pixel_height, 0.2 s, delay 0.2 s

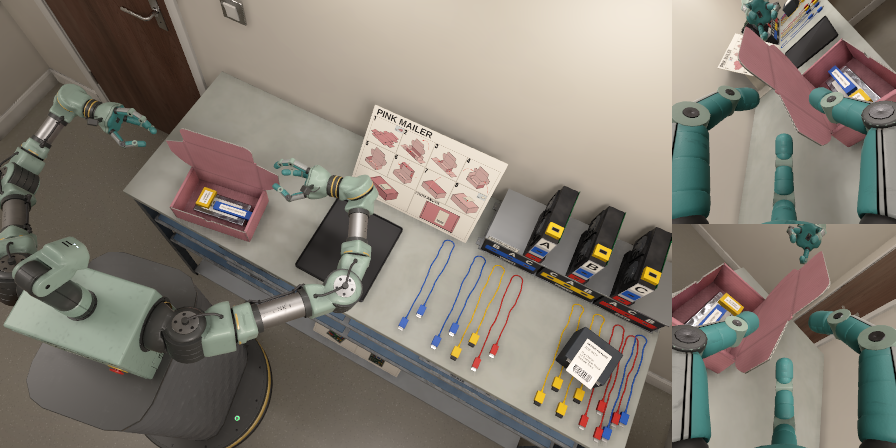R -157 1239 710, -93 18 32, 27 -25 93, 50, tips 0 -33 147, 29 16 146, -28 17 146. L -556 1239 853, 92 18 -35, -39 25 -89, 50, tips 0 33 147, 28 -16 146, -28 -16 146. Base. Camera 1492, 0 91 41, 100 0 0

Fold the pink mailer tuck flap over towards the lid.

R266159242499501501501t500500500i500500500m500500500 L174130243498498500501t500500500i500500500m500500500 B500500500
